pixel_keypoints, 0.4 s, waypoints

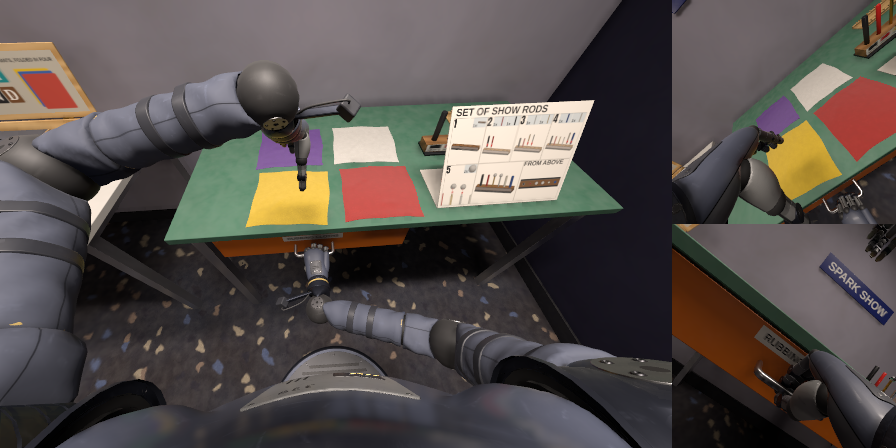R -83 105 770, -9 -7 99, -10 -99 -8, 0, tips 15 42 124, 21 54 125, 4 52 124, -13 53 121, -28 59 109. L -72 -127 494, 0 58 81, 5 81 -58, 96, tips 15 12 123, 21 -106 124, 4 -106 125, -13 -107 122, -28 -104 102. Base. Head -3 54. Camera 1381, 0 -58 -81

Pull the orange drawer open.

R474564485475554487475546487t503525489i499488495m500495498r500496498l501498500 L458333499 B500500500
